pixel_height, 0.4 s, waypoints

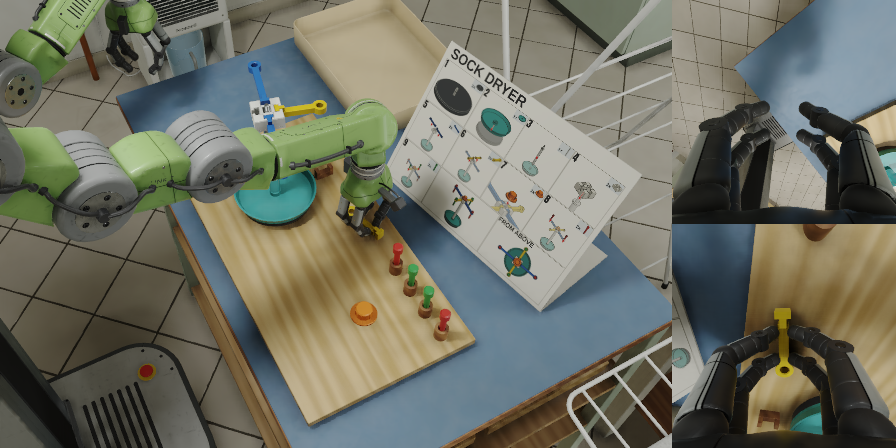R 56 1075 820, 0 100 0, -73 0 -69, 7, tips 18 -12 147, 18 11 147, -18 11 147, -18 -12 147. L -389 956 1135, 0 100 0, 99 0 -12, 31, tips 19 24 147, 18 -24 147, -18 -24 147, -18 24 147. Base. Camera 1108, 0 80 60, 100 0 0

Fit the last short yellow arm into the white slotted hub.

R362208071500499500493t500509496i500487495m500488495r500513495 L142060152500500500499t500499500i500500500m500500501r500500501
